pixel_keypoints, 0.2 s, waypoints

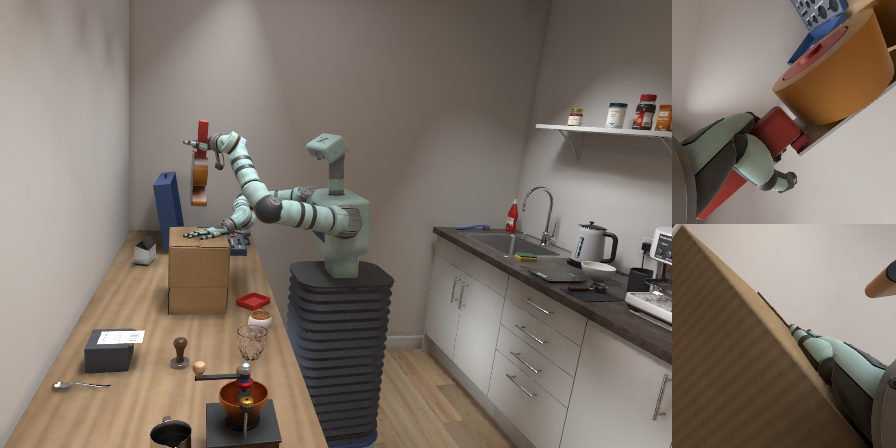R -496 98 1816, -44 89 -11, -65 -40 -64, 26, tips 46 88 63, 23 122 79, 4 131 84. L -534 -285 1739, -100 0 -8, 8 26 -96, 0, tips 2 -18 103, 16 -27 68, 5 -26 66. Base. Camera 733, 9 -97 -21

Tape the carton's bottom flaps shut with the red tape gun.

R382498500371543499364538503t502499501i498496505m500499502 L384383527350382525353382530t500499500i500499495m500499493 B500500500
